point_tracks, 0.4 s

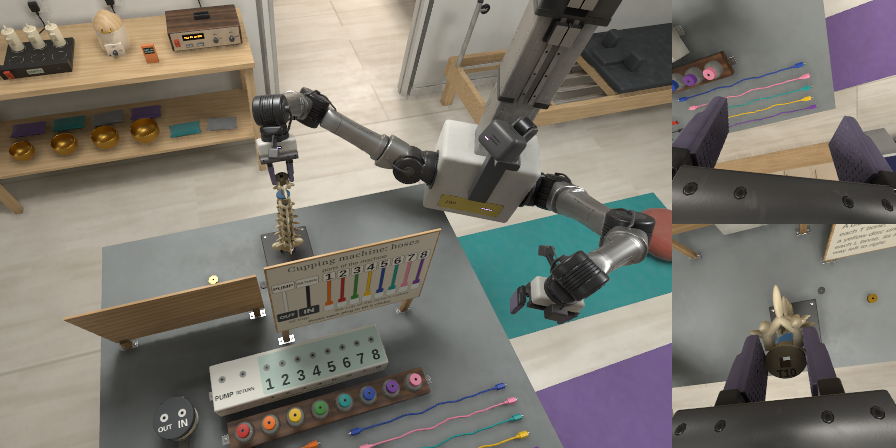R -141 -123 1083, 9 88 47, -96 20 -19, 35. L 454 193 936, -5 54 84, 98 20 -7, 94. Base. Camera 1258, 5 -54 -84
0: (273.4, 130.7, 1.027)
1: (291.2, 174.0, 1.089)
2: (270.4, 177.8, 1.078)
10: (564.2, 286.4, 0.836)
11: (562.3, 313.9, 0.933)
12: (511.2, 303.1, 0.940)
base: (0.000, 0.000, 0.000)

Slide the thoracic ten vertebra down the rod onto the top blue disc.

0: (273.5, 134.9, 1.037)
1: (289.5, 177.7, 1.098)
2: (273.1, 181.0, 1.089)
